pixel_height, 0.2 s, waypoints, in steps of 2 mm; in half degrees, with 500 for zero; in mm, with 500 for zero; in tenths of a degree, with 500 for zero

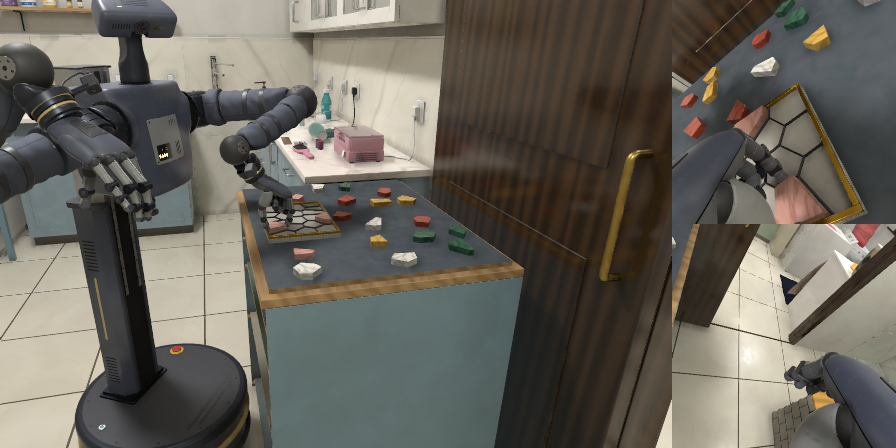R -331 236 680, 0 100 0, 96 0 -27, 96, tips 15 -12 123, 21 106 124, 4 106 125, -13 107 122, -28 104 102. L -151 449 1170, -4 100 -1, -93 -4 -36, 26, tips 15 -18 124, 15 -73 126, 6 -45 63, -10 -43 56, -22 -41 51. Base. Camera 1334, 0 36 93, 100 -1 0

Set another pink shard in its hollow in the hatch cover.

R116205549 L276211457500500500507t500505500i500494500m500500500r500501500l501501501 B500500500
